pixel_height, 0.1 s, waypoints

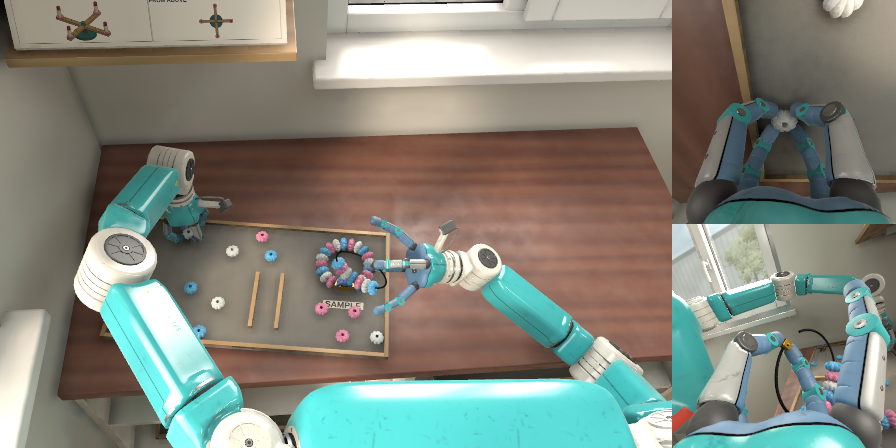R 105 881 531, -91 -35 -21, -41 83 38, 6, tips 0 -9 123, 75 0 122, 0 10 123, -75 0 122. L -264 1060 710, -1 100 1, 66 2 -75, 22, tips 0 18 123, 17 0 123, 0 -17 123, -18 0 123. Base. Camera 1080, 3 82 57, 100 -4 0

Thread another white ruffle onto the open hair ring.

R376264199500500500494t500506497i499500500m500491495r500500500 L186225041500500499485t500497498i494500498m500507497r506500498 B500500500
